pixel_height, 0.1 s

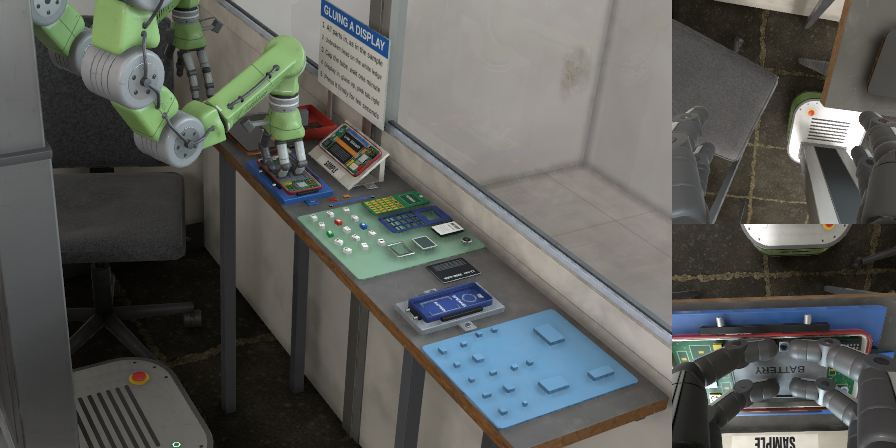R -66 950 1873, 0 100 0, -46 0 89, 7, tips 19 -12 131, 18 11 130, -18 12 130, -18 -12 130. L -297 883 2175, 0 100 0, 57 0 -82, 126, tips 18 74 147, 18 -74 147, -18 -74 147, -18 74 147. Base. Camera 961, 2 49 87, 100 -5 0

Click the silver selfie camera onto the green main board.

R281173011500500500497t500503500i500498500m500497500r500502500 L186082078 B500500500
